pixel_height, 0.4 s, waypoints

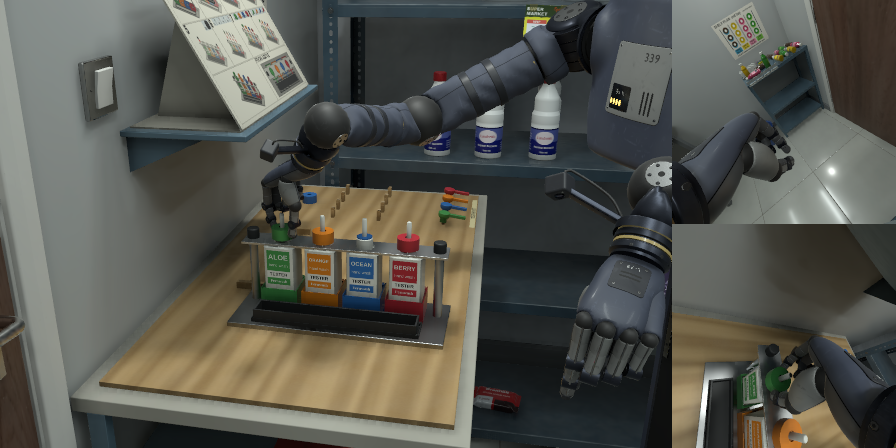R -98 450 1182, 0 100 0, -67 0 74, 20, tips 14 22 125, 16 69 126, 6 45 69, -10 42 62, -21 41 56. L 234 408 624, -25 97 -3, 43 14 89, 0, tips 15 -37 124, 17 -57 126, 6 -44 74, -10 -40 66, -21 -39 60. Base. Camera 610, 0 35 94, 100 1 0

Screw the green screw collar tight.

R282226161500500500507t493497500i505504500m500500499r500500500l500500500 L572382202500500500501t500500500i500500500m500500500l501500500 B500500500
